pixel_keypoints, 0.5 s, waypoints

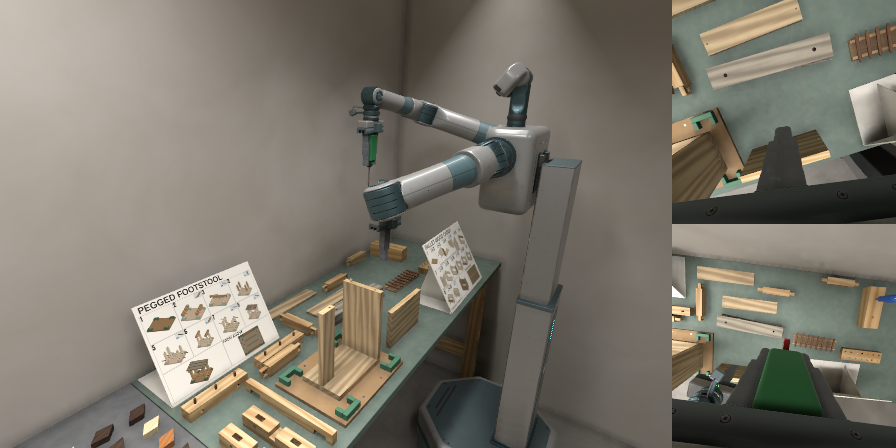R 137 -255 1585, -2 95 30, 61 -23 76, 42. L 180 124 1450, -1 95 30, 74 -20 65, 0. Base. Camera 823, 1 -95 -31

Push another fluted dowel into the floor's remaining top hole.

R533362500529407503535405497 L568501621569540620562542616 B500500500
